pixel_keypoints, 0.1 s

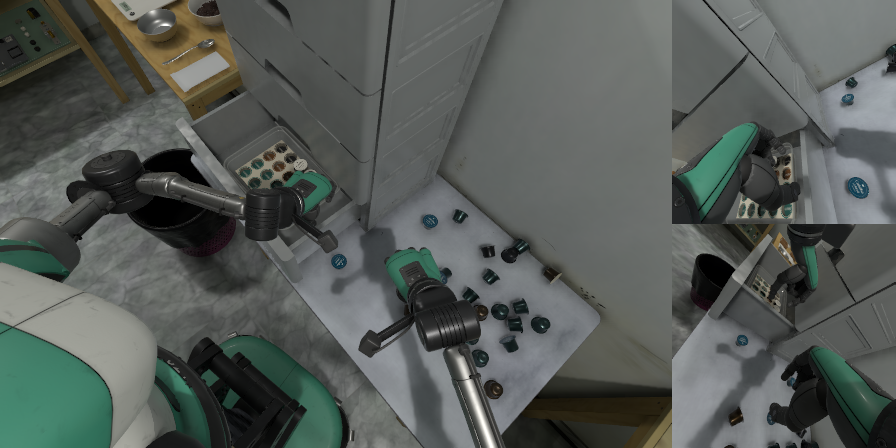R 126 108 683, 21 33 92, -37 -85 38, 22, tips 15 21 124, 15 73 125, 7 43 74, -10 40 66, -22 39 60. L -31 -29 753, 5 33 94, -52 82 -26, 29, tips 15 -16 124, 15 -77 125, 6 -44 74, -10 -40 66, -22 -39 60. Base. Camera 850, -3 -43 -90

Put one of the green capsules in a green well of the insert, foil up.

R582571501582614498572578502t500500500i500500500m500500500l500500500 L496473491486517494503486496t500500500i500500500m500500499r500500500l500500500 B500500500
